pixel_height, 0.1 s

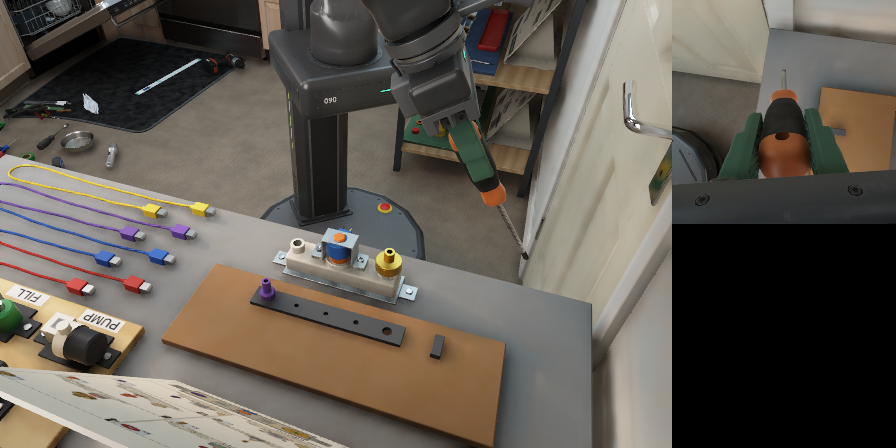R 143 292 424, 49 87 -6, -12 0 -99, 31. Camera 527, 0 67 74, 100 0 0

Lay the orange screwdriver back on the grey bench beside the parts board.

R510167228497515489490
